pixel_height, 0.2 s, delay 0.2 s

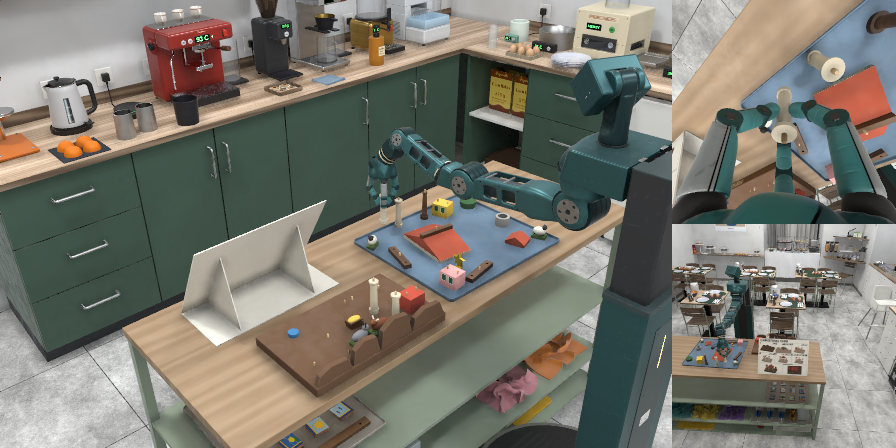R 111 987 1896, 0 100 0, 87 0 -50, 14, tips 0 -15 152, 13 8 152, -14 8 152. Base. Camera 1111, -2 49 87, 100 4 0

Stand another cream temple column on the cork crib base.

R376179217500493500486t500507496i490495495m511494494 B500500500
